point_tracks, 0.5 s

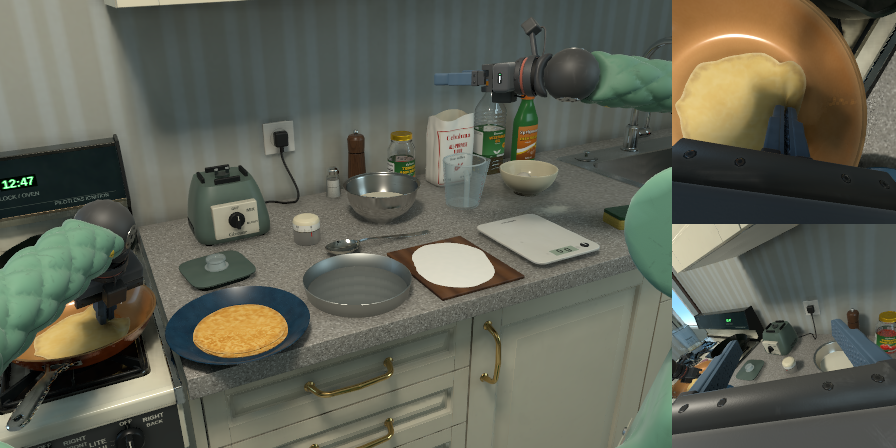R 224 -274 1099, -81 -13 57, 58 -25 77, 110. L -397 156 1011, -25 72 65, 74 -29 61, 3. Base. Camera 561, -4 -92 -39
0: (518.1, 75.3, 1.031)
1: (439.1, 78.5, 1.049)
2: (468.7, 74.6, 1.149)
10: (103.8, 267.3, 0.933)
11: (110.4, 311.4, 1.018)
12: (97.5, 316.5, 1.004)
base: (0.000, 0.000, 0.000)

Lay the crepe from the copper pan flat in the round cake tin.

0: (517.3, 90.7, 1.014)
1: (439.0, 96.1, 1.060)
2: (478.0, 97.8, 1.143)
10: (85.2, 227.0, 0.890)
11: (97.6, 275.0, 0.978)
12: (82.5, 279.7, 0.965)
